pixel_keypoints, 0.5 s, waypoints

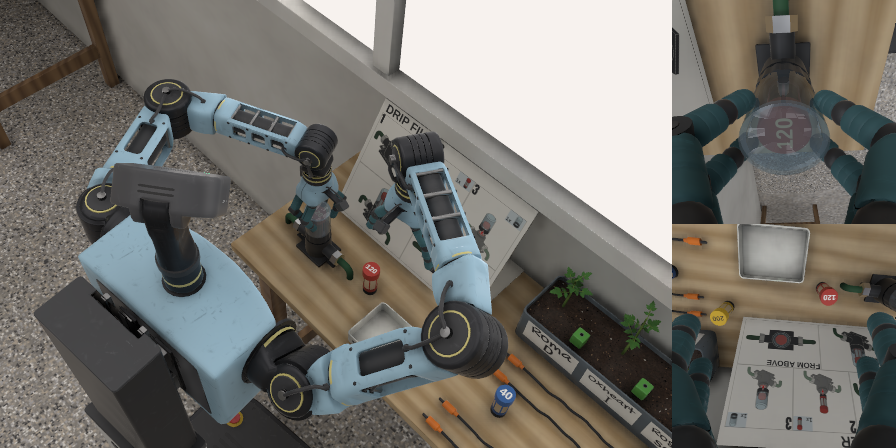R 125 22 1337, -1 58 81, -75 -54 38, 112, tips 19 -66 131, 19 66 131, -19 66 131, -19 -66 131. L -39 -20 1621, -1 58 82, -77 52 -37, 39, tips 19 28 130, 19 -27 130, -19 -28 131, -19 28 131. Base. Camera 1444, 0 -58 -82

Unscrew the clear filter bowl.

R574456500598548500540488500t500500500i500500500m500500500r500500500 L480432499485495499478473499t500483495i500527490m500528490r500472490 B500500500
